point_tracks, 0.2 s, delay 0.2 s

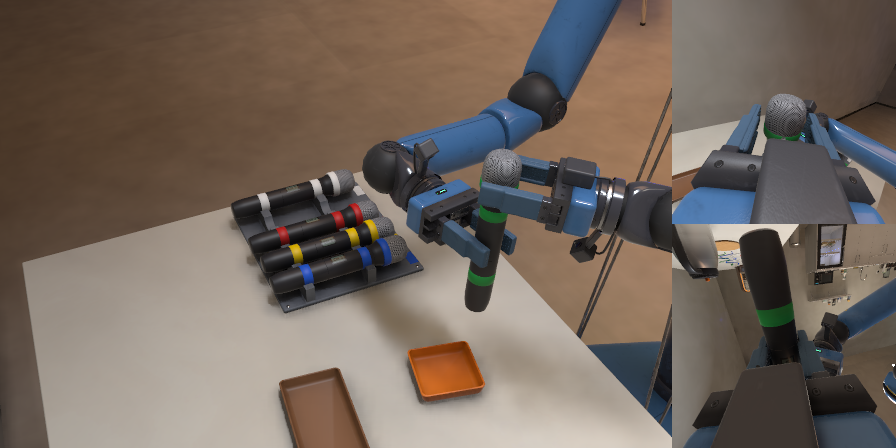R 206 31 1046, 58 52 -63, 81 -32 48, 38. L 196 -56 994, -95 -24 20, 30 -56 77, 64. Base. Camera 916, -5 -80 -60
0: (432.1, 201.1, 1.121)
1: (476.1, 254.6, 1.031)
2: (508.1, 239.6, 1.060)
10: (590.6, 200.5, 0.970)
11: (497.7, 161.2, 1.026)
12: (487.5, 196.0, 0.962)
base: (0.000, 0.000, 0.000)

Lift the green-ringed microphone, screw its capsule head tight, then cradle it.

0: (426.9, 193.9, 1.117)
1: (471.9, 250.0, 1.034)
2: (498.3, 239.7, 1.059)
10: (591.7, 195.6, 0.966)
11: (497.3, 162.1, 1.028)
12: (487.0, 196.2, 0.963)
